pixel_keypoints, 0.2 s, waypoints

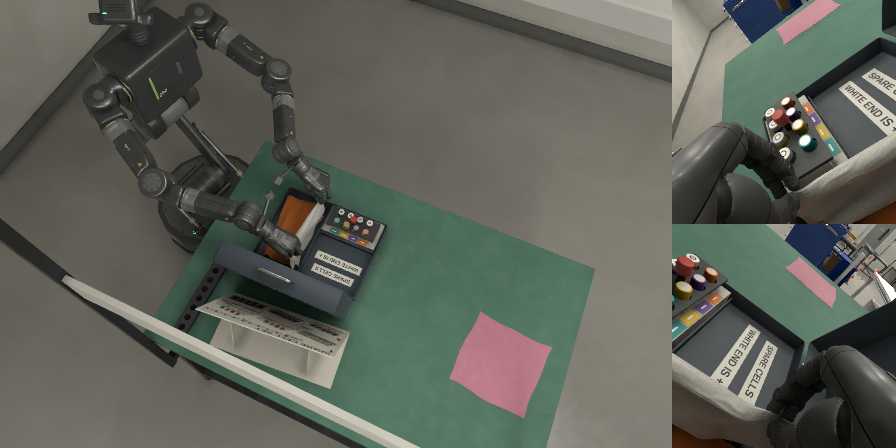R -145 85 1801, 13 46 88, 90 31 -30, 1, tips 16 38 123, 24 54 125, 6 55 125, -10 43 56, -22 41 51. L -58 -86 1886, 9 55 83, -90 -31 31, 0, tips 16 -42 122, 23 -56 124, 6 -54 124, -10 -43 56, -22 -41 51. Base. Camera 2564, -1 -45 -90

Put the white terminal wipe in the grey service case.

R445513505452536504454538506t501508497i499496499m500496498r500500500l500500500 L475431505477461505482464505t500495498i499503499m500504498r500500500l500500500 B500500500
